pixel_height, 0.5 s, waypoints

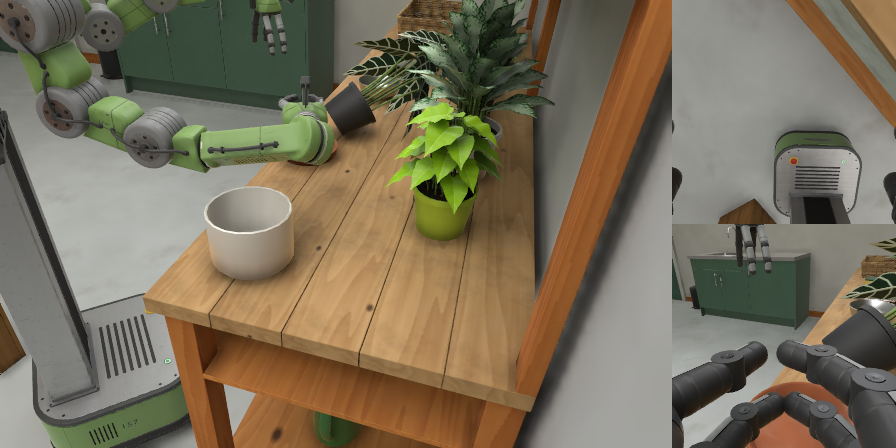R -69 428 1084, -10 13 99, 99 0 10, 5, tips 18 -17 147, 18 4 147, -18 6 148, -18 -7 148. L -195 416 1545, 0 100 0, 46 0 -89, 126, tips 18 74 147, 18 -74 147, -18 -74 147, -18 74 147. Camera 610, 1 57 82, 100 -2 0

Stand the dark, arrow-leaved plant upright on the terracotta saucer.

R308101181492511509530t500490500i500524500m500522499r500479499 L268043194500500500500
